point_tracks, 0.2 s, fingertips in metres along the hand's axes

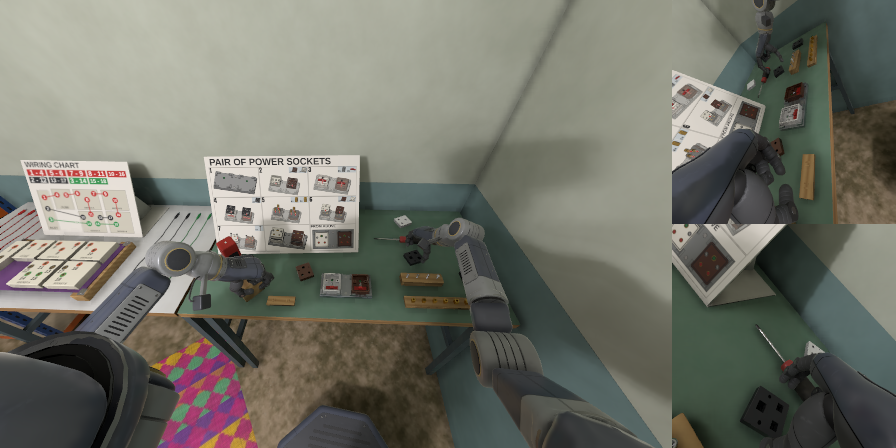R 295 99 822, 0 71 70, -34 -66 67, 68, tips 15 5 125, 24 88 125, 7 89 125, -10 40 66, -21 39 59. L -217 182 615, 0 71 70, -86 35 -36, 4, tips 17 -33 107, 18 -61 108, 6 -43 74, -10 -40 66, -21 -39 60. Base. Camera 693, 0 -71 -70
0: (424.6, 227.2, 0.737)
1: (422.6, 259.3, 0.792)
2: (408.6, 241.4, 0.851)
3 thumb: (0.015, 0.005, 0.125)
4 index: (0.024, 0.088, 0.125)
5 middle: (0.007, 0.089, 0.125)
6 ring: (-0.010, 0.040, 0.066)
7 little: (-0.021, 0.039, 0.059)
10: (243.4, 263.9, 0.531)
11: (251.6, 291.4, 0.611)
12: (260.2, 287.4, 0.619)
13 thumb: (0.017, -0.033, 0.107)
14 index: (0.018, -0.061, 0.108)
15 middle: (0.006, -0.043, 0.074)
16 ring: (-0.010, -0.040, 0.066)
17 little: (-0.021, -0.039, 0.060)
base: (0.000, 0.000, 0.000)

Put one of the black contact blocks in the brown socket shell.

0: (422.9, 230.6, 0.750)
1: (421.2, 262.0, 0.805)
2: (407.3, 244.2, 0.864)
4 index: (0.024, 0.089, 0.126)
10: (243.4, 263.9, 0.531)
11: (251.5, 291.5, 0.611)
12: (260.3, 287.4, 0.619)
15 middle: (0.006, -0.044, 0.074)
17 little: (-0.021, -0.039, 0.059)
